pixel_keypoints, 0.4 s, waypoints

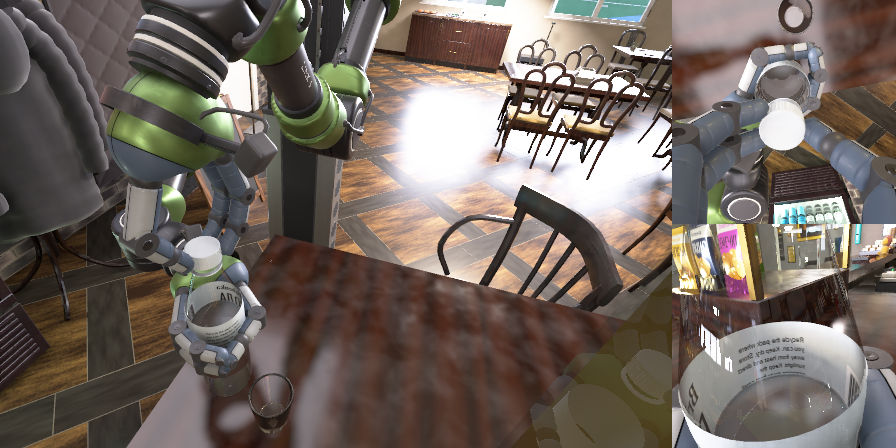R -114 137 357, 38 59 -72, -92 17 -34, 0, tips 0 -6 141, 12 3 143, -12 3 142. L -125 22 325, -6 80 60, -54 48 -70, 22, tips 0 20 145, 12 -19 146, -12 -18 146. Camera 1546, 8 -80 -60

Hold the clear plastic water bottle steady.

R373578497t500509496i500493497m500493497 L336347496352547514375525482t500480492i500516494m500516494
